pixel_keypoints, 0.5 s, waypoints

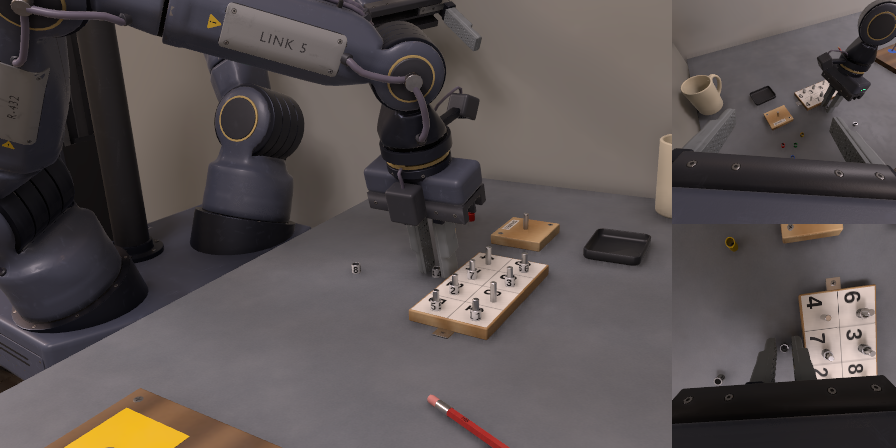R 109 41 753, 22 83 52, 79 16 -59, 17. L 125 -224 897, 43 69 -58, -90 29 -33, 110. Camera 318, -6 -94 -34

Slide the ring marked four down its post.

R582389493589533490610540498 L551168500552254500638223500
